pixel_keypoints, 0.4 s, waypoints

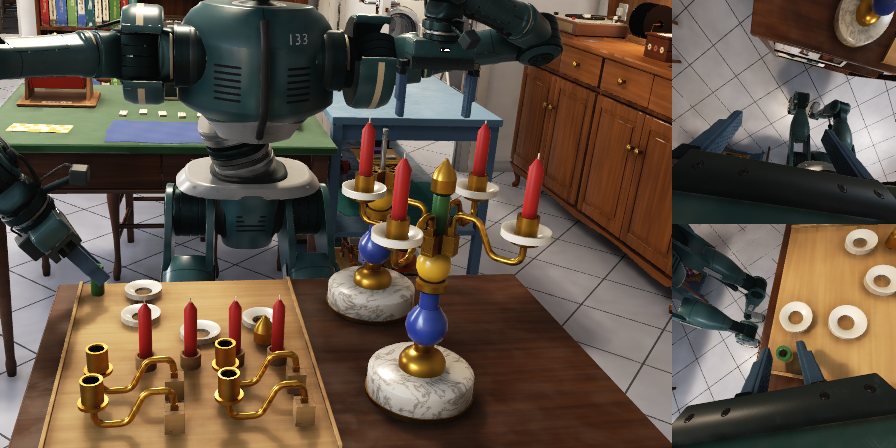R -353 68 1135, 48 65 59, 51 34 -79, 34. L 169 -198 1346, -7 93 36, -98 1 -21, 110. Base. Camera 543, 7 -93 -36

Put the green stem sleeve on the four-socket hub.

R202488500258565489262573512 L603224500 B500500500
